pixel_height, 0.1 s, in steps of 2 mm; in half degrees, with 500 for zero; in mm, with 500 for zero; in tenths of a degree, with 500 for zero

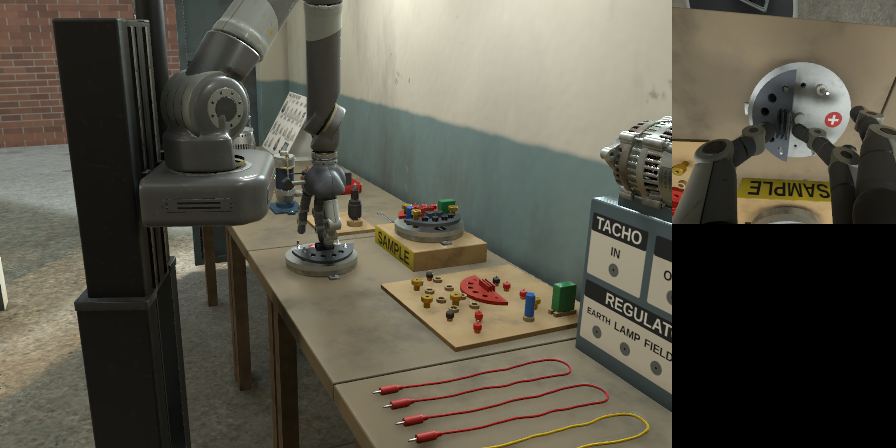R -29 469 1449, 0 100 0, -34 0 94, 22, tips 0 -24 175, 30 95 176, 0 21 178, -30 97 176. Base. Camera 1353, 0 29 96, 100 1 0

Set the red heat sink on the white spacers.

R332228452500491500501t500499501i500516491m500500500r500515491 B500500500
